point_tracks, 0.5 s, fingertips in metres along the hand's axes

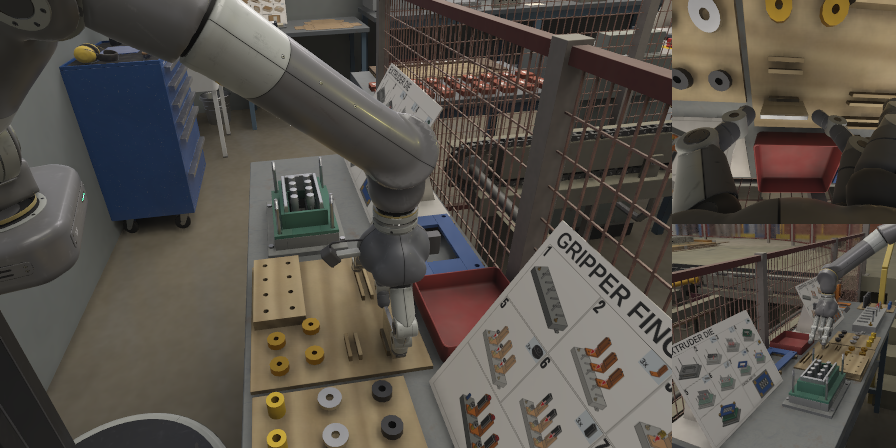R 85 146 714, 4 84 54, -14 -53 83, 78, tips 0 -52 175, 30 125 157, 0 50 178, -30 122 159. Base. Camera 1427, -4 -85 -53
0: (392.5, 255.3, 0.649)
1: (398.3, 340.9, 0.674)
2: (382.8, 296.3, 0.755)
3 thumb: (0.000, -0.052, 0.175)
4 index: (0.030, 0.125, 0.157)
5 middle: (0.000, 0.050, 0.178)
6 ring: (-0.030, 0.122, 0.159)
base: (0.000, 0.000, 0.000)

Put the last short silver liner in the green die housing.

0: (392.5, 255.4, 0.649)
1: (395.5, 333.0, 0.687)
2: (385.1, 302.8, 0.742)
3 thumb: (0.000, -0.034, 0.175)
4 index: (0.030, 0.118, 0.163)
5 middle: (0.000, 0.026, 0.175)
6 ring: (-0.030, 0.120, 0.160)
